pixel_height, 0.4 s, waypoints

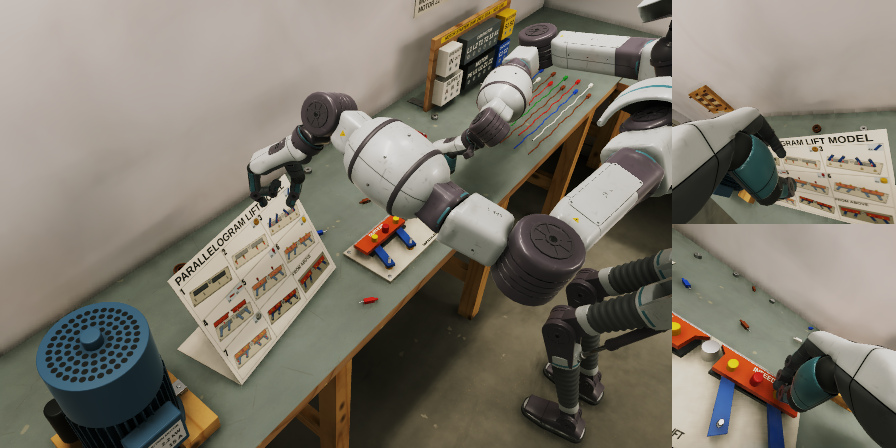R 315 1008 1330, 0 100 0, -76 0 65, 0, tips 22 53 152, 34 63 154, 9 67 154. L -127 740 905, 0 100 0, 100 0 0, 22, tips 21 -29 153, 22 -87 155, 9 -54 93. Base. Camera 1085, 0 67 74, 100 0 0

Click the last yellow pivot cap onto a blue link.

R437183060500500500500t504531484i496484493m498484492 L275199344500499500501t500500500i500500500m500500500 B500500500
